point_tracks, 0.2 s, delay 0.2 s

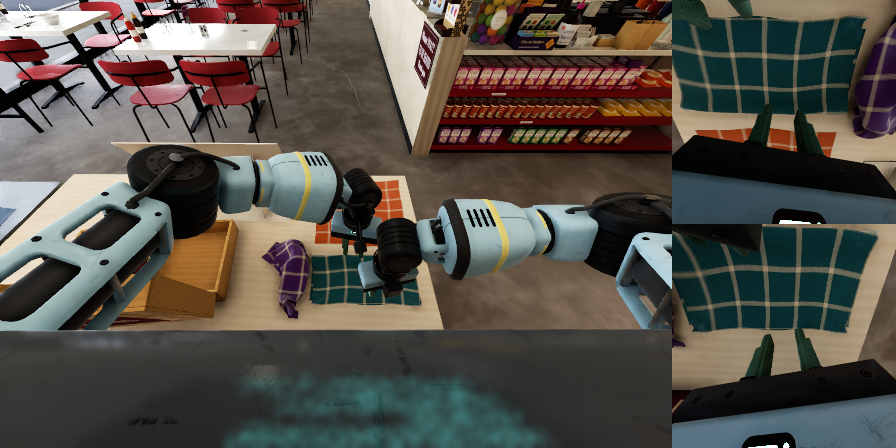R 104 157 582, 0 58 81, 98 -17 13, 30. L 46 72 650, -1 67 75, -98 -17 14, 31. Base. Head 0 52. Camera 622, 0 -62 -78
0: (387.8, 266.8, 0.484)
1: (368.5, 291.1, 0.579)
2: (388.8, 286.8, 0.585)
10: (355.8, 219.6, 0.561)
11: (343.2, 248.4, 0.654)
12: (362.0, 251.9, 0.647)
base: (0.000, 0.000, 0.000)
head: (-0.002, 0.899)

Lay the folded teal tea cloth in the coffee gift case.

0: (373.6, 269.8, 0.499)
1: (356.8, 290.3, 0.598)
2: (377.5, 289.9, 0.598)
10: (365.0, 220.4, 0.581)
11: (351.5, 249.9, 0.671)
12: (370.0, 250.4, 0.670)
head: (-0.004, 0.899)
